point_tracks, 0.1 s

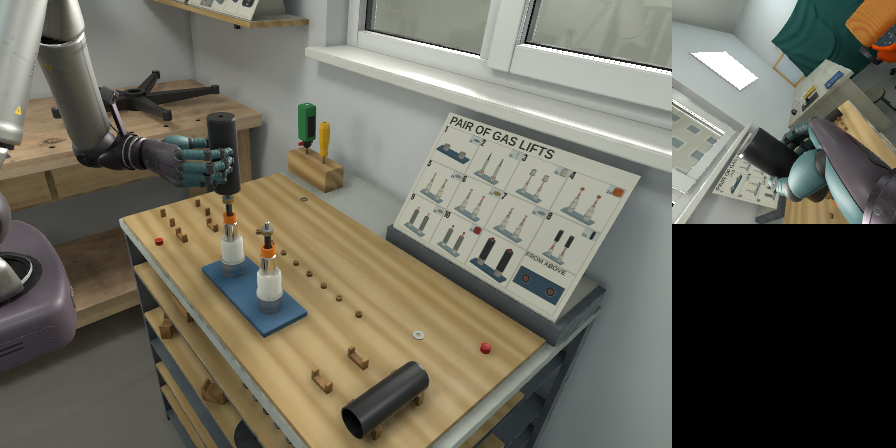R -209 -136 830, 90 -18 39, 42 49 -76, 44, tips 15 17 124, 20 75 125, 4 76 125, -13 77 122, -28 89 109. Base. Camera 629, 5 -85 -52
0: (150.4, 156.0, 0.783)
1: (216.4, 142.0, 0.854)
2: (224.6, 154.7, 0.805)
3: (0.015, 0.017, 0.124)
4: (0.020, 0.075, 0.125)
5: (0.004, 0.076, 0.125)
6: (-0.013, 0.077, 0.122)
7: (-0.028, 0.089, 0.109)
base: (0.000, 0.000, 0.000)

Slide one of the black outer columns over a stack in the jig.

0: (153.3, 172.2, 0.800)
1: (218.6, 158.0, 0.865)
2: (224.9, 168.4, 0.827)
3: (0.017, 0.048, 0.115)
4: (0.020, 0.058, 0.122)
5: (0.004, 0.065, 0.122)
6: (-0.012, 0.072, 0.121)
7: (-0.027, 0.089, 0.110)
